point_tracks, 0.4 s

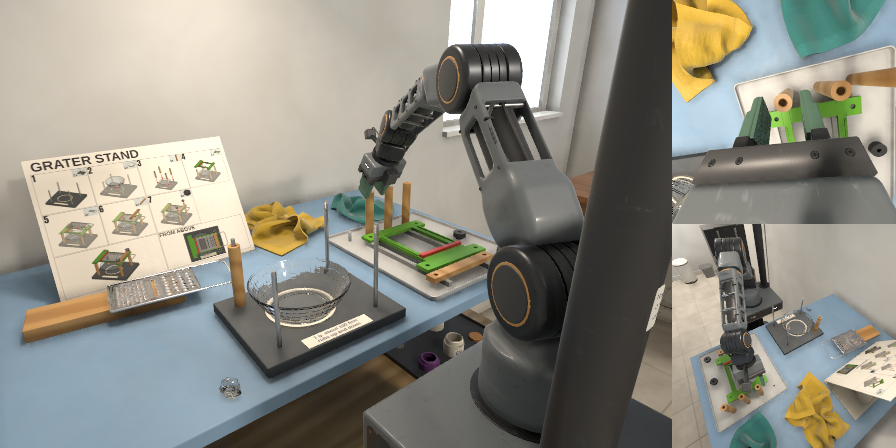R 92 -89 1106, -25 65 72, 85 -21 48, 38. Base. Camera 1305, -2 -93 -36
0: (387.2, 151.1, 1.020)
1: (362.0, 189.6, 1.092)
2: (380.6, 185.7, 1.120)
base: (0.000, 0.000, 0.000)

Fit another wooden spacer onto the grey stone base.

0: (384.8, 158.9, 1.033)
1: (360.0, 196.4, 1.105)
2: (378.4, 192.4, 1.133)
